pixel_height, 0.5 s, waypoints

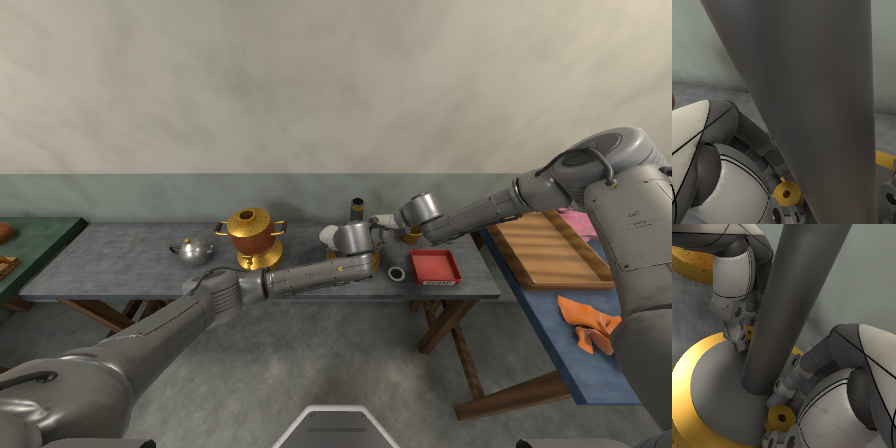R 117 631 501, -18 96 -20, -76 0 65, 17, tips 16 35 133, 25 67 135, 6 69 135, -11 62 131. L 9 630 499, 17 96 20, 76 0 -65, 17, tips 16 -35 134, 26 -67 136, 7 -70 136, -11 -61 131. Base. Head 0 46. Camera 685, 0 72 69, 100 0 0

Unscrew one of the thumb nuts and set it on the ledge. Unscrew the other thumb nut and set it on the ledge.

R369246053499553499508t499495500i500504499m500505500r500505500 L338246054500553500507t499505500i500495499m500495499r500495500 B500500500
